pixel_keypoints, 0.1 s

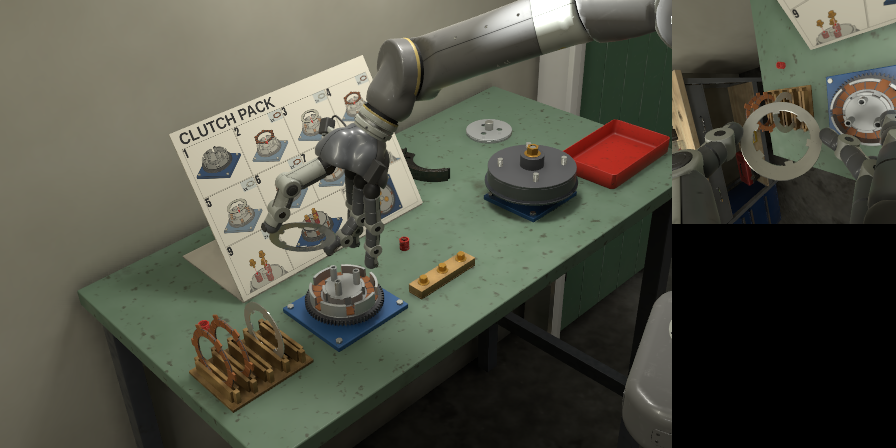R -42 11 1286, -52 82 24, 73 28 62, 91, tips 0 -61 176, 30 113 166, 0 54 178, -30 113 166. Base. Camera 897, -7 -83 -55

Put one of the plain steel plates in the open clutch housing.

R526413511460502508498516514t500503500i500500500m500496500r500500500 B500500500
